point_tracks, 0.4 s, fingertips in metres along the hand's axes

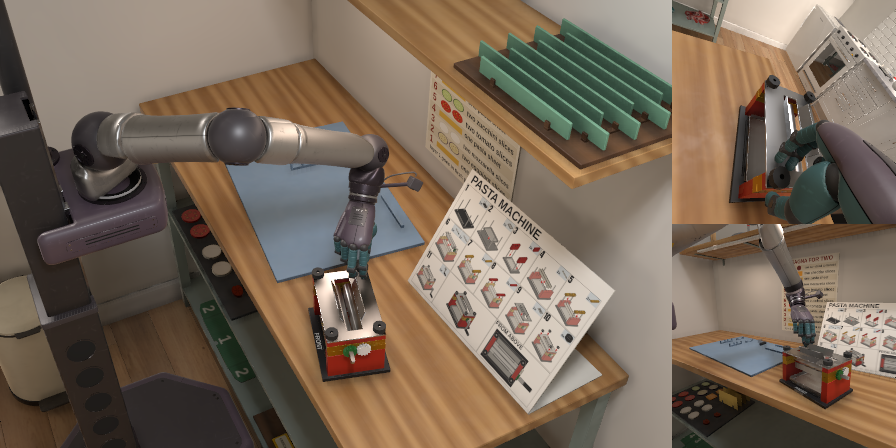R 55 86 1676, 2 77 64, -28 62 -73, 34, tips 15 22 124, 24 71 126, 5 71 125, -10 40 66, -21 39 60. Base. Camera 1290, -1 -76 -65
0: (361.7, 220.2, 1.599)
1: (364.7, 255.8, 1.695)
2: (358.0, 272.8, 1.656)
3 thumb: (0.015, 0.022, 0.124)
4 index: (0.024, 0.071, 0.126)
5 middle: (0.005, 0.071, 0.125)
6 ring: (-0.010, 0.040, 0.066)
7 little: (-0.021, 0.039, 0.060)
base: (0.000, 0.000, 0.000)

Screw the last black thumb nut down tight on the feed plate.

0: (362.6, 221.2, 1.597)
1: (364.1, 260.0, 1.687)
2: (360.1, 269.7, 1.664)
3 thumb: (0.015, 0.033, 0.124)
4 index: (0.024, 0.058, 0.126)
5 middle: (0.007, 0.059, 0.125)
